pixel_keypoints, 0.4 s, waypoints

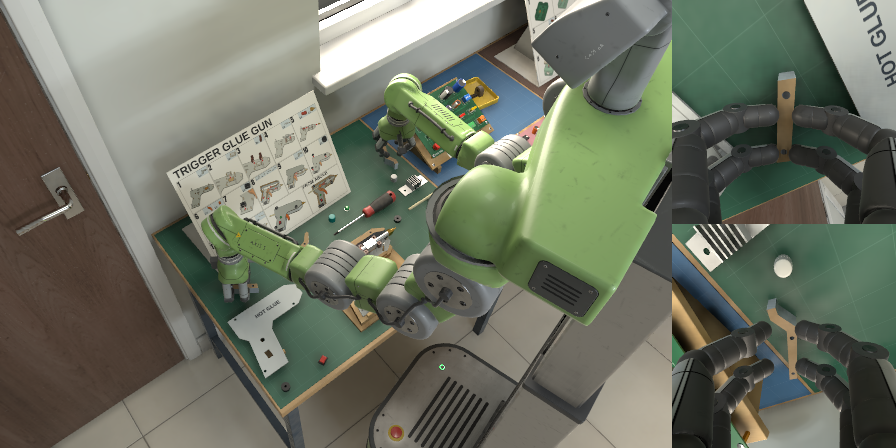R 154 -209 1612, -1 38 93, -99 12 -6, 18, tips 19 -17 147, 18 17 147, -18 18 146, -18 -17 146. L -233 155 1431, 0 58 81, 6 81 -58, 9, tips 18 13 130, 18 -12 130, -18 -11 131, -18 12 131. Base. Camera 2009, 0 -58 -81

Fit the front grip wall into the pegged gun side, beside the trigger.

R560349500560383500549386500i500500500m500500500r500500500 L397550492403595494404585491t500494496i500510494m500511493r500488493 B500500500
